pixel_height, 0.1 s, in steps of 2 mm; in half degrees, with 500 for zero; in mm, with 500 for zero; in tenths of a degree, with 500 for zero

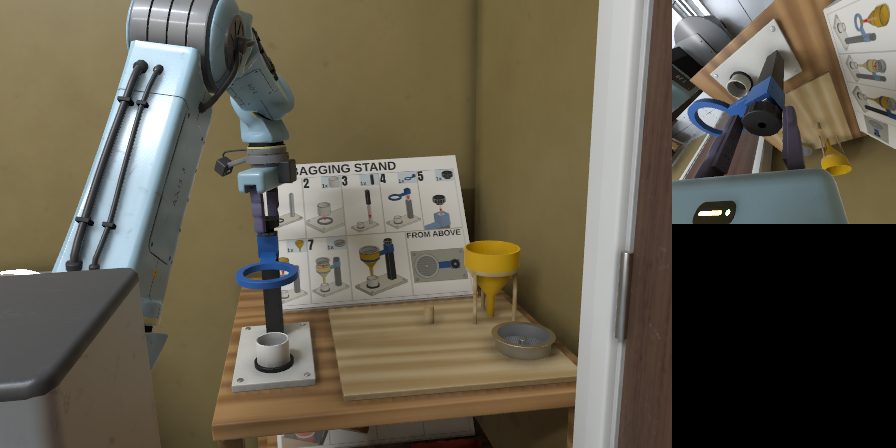R -115 198 899, 1 100 -1, 25 1 97, 48. Base. Camera 1258, -1 23 97, 100 5 0

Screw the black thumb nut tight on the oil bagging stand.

R265217530500445500500
